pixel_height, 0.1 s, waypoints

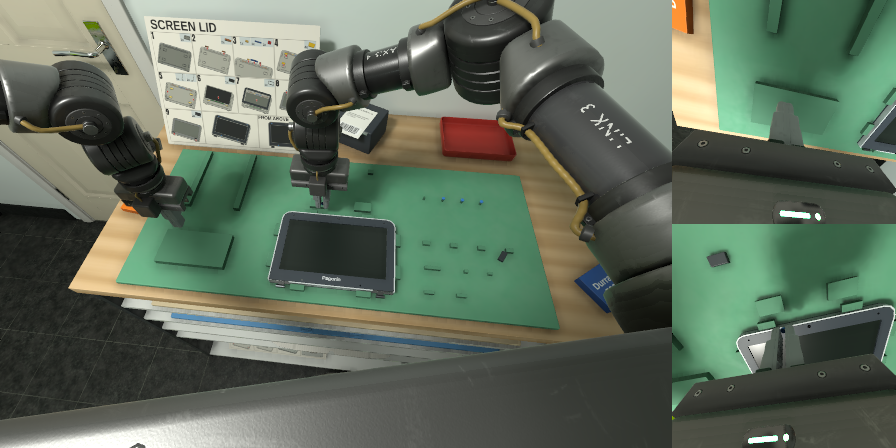R -30 565 416, 0 100 0, 99 0 -11, 6. L -329 548 354, 0 100 0, 99 0 -11, 0. Base. Head -7 58. Camera 631, 0 85 53, 100 0 0

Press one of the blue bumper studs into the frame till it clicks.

R294209050501500500494 L177219084 B500500500 E501500
